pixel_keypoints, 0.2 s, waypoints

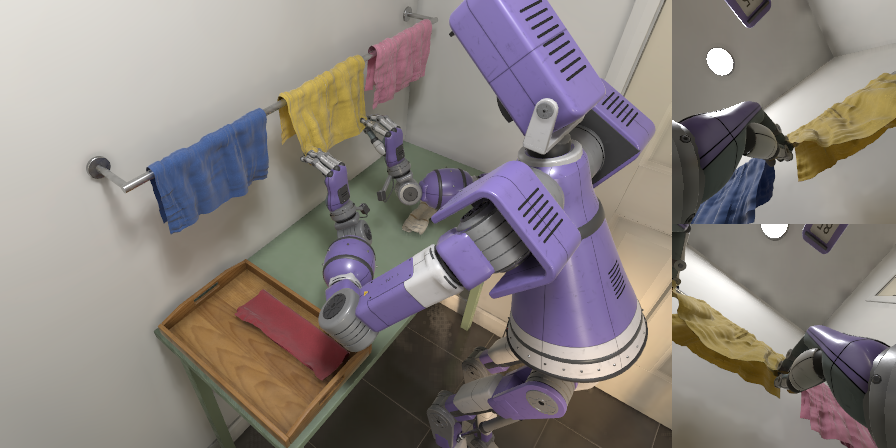R 79 -270 1221, -71 -67 20, 26 -52 -81, 0, tips 16 40 125, 22 51 126, 4 48 126, -12 47 122. L -56 -164 1087, -72 -67 20, -26 53 81, 0, tips 16 -44 125, 22 -55 127, 3 -48 126, -12 -47 122. Base. Camera 972, -2 -74 -68

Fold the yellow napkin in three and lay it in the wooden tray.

R564388494529351498531344498t501518494i498490496m501494497r500501500 L514444494476401499477392499t501482494i499512495m502506497r500500500 B500500500
